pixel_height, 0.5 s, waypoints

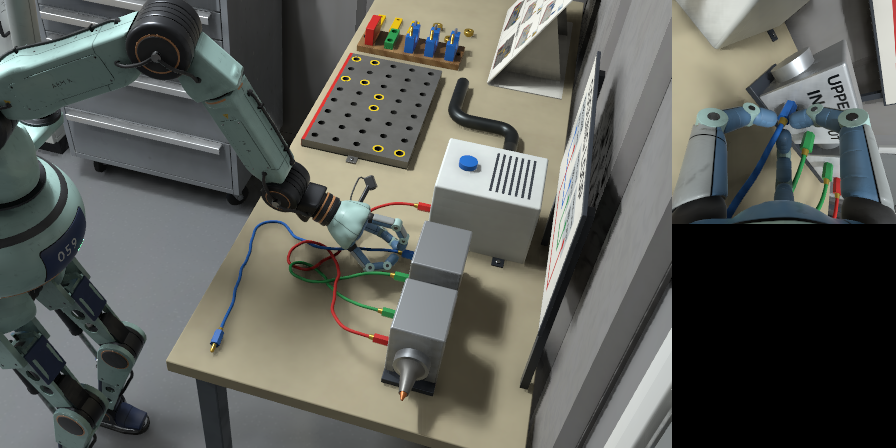R 166 997 971, 88 41 -25, -5 -44 -90, 16, tips 0 -17 133, 13 8 131, -14 8 131. Base. Camera 1053, 3 69 72, 100 -4 0

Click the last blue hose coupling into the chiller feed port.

R398249060500500500514t500494500i507504502m494504502
